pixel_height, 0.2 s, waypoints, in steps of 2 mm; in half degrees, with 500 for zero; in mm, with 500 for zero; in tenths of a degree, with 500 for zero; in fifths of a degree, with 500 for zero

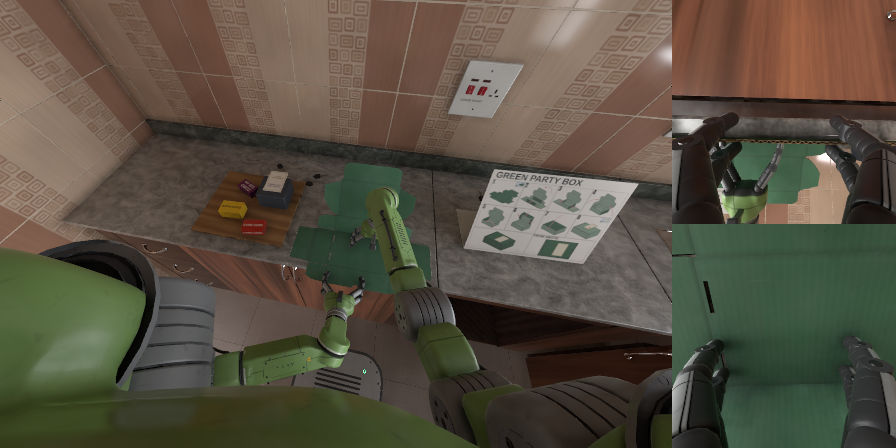R 132 747 408, 0 100 0, -98 0 19, 126, tips 18 -74 147, 18 74 147, -18 74 147, -18 -74 146. L 27 764 272, 16 50 85, -98 0 18, 100, tips 18 58 147, 18 -58 147, -18 -58 147, -18 58 147. Base. Head 12 56. Camera 1644, 0 83 56, 100 0 0

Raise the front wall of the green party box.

R369245444500500500500t500500500i500500500m500500500r500501500 L343277454498501501499t501499500i500500500m500500500r500500500 B500500500 E499500
